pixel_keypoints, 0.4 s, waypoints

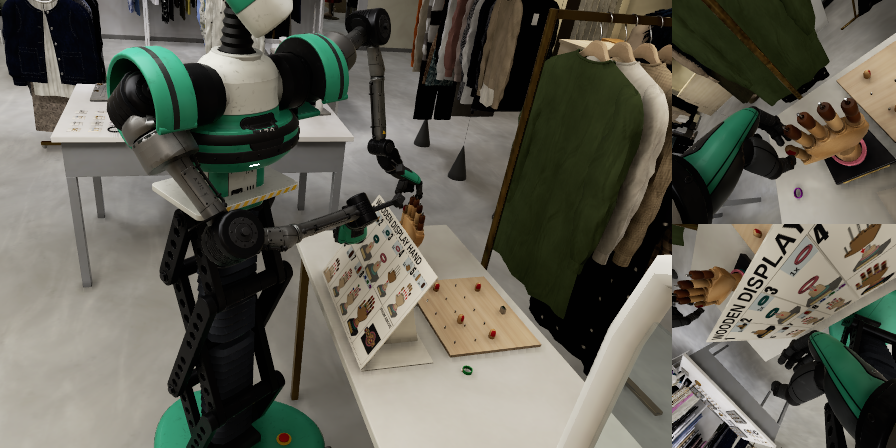R 29 -18 1446, -33 -38 87, 19 87 45, 28, tips 15 25 124, 21 69 125, 4 68 125, -12 69 122, -28 71 109. L 221 -63 1706, -7 85 52, -94 12 -31, 22, tips 15 -28 125, 24 -65 126, 6 -65 125, -10 -40 66, -21 -39 59. Base. Camera 937, 10 -87 -48

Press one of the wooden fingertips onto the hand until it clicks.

R526514500508474499511502501t500500500m500500500r500500500l500500500 L574419501564472502574470501t500494500i500506500m500505500r500500500l500500500 B500500500
